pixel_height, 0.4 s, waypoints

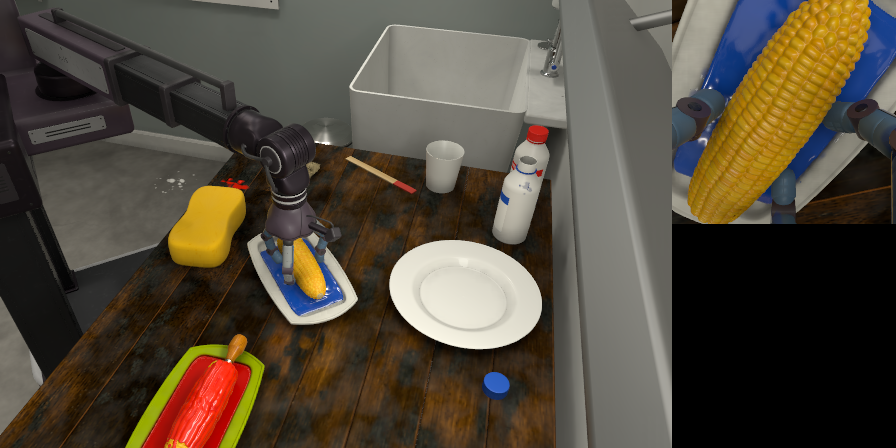R -75 705 747, 0 100 0, -90 0 -44, 65, tips 0 -51 147, 30 19 146, -31 17 146. Camera 741, 0 63 78, 100 -1 0

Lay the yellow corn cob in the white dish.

R293264036500500501540t500487499i521511501m480512501
